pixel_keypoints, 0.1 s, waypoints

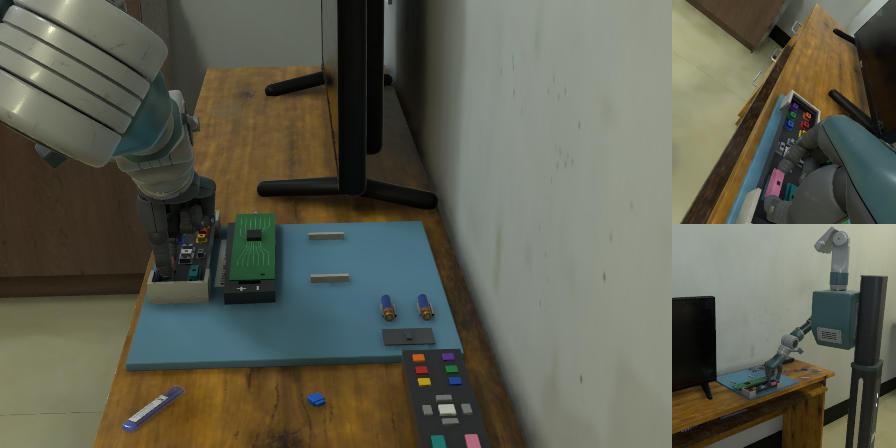R -189 39 1117, 1 89 45, 0 -45 89, 13, tips 15 28 124, 15 68 125, 7 44 67, -10 41 60, -21 40 55. Base. Camera 516, -1 -92 -39

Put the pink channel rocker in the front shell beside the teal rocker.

R325412502333564508335551497t500502499i500497499m500500500r500500500l500500500 B500500500
